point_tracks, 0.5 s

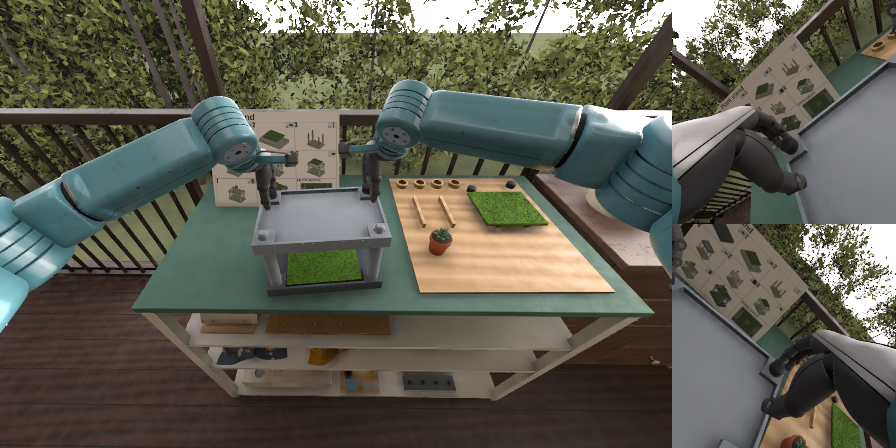R 79 -84 570, 0 72 69, -3 -69 72, 56, tips 15 11 124, 24 82 126, 7 82 125. L -151 -68 566, 1 70 72, 14 71 -69, 55, tips 15 -11 125, 24 -81 125, 6 -81 124. Base. Head 0 44. Camera 558, 0 -73 -69
0: (376.3, 133.8, 0.487)
1: (372.7, 196.0, 0.543)
2: (368.2, 176.2, 0.598)
3: (0.015, 0.011, 0.124)
4: (0.024, 0.082, 0.126)
5: (0.007, 0.082, 0.125)
10: (254.4, 142.9, 0.480)
11: (266.3, 203.7, 0.540)
12: (267.8, 182.5, 0.592)
13: (0.015, -0.011, 0.125)
14: (0.024, -0.081, 0.125)
15: (0.006, -0.081, 0.124)
base: (0.000, 0.000, 0.000)
head: (-0.001, 0.761)

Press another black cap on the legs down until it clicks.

0: (374.4, 144.6, 0.505)
1: (371.1, 203.8, 0.560)
2: (366.8, 183.9, 0.616)
3: (0.015, 0.012, 0.124)
4: (0.024, 0.083, 0.126)
5: (0.007, 0.083, 0.125)
10: (253.2, 138.5, 0.477)
11: (264.6, 201.4, 0.532)
12: (266.6, 180.8, 0.587)
14: (0.024, -0.082, 0.126)
15: (0.006, -0.083, 0.126)
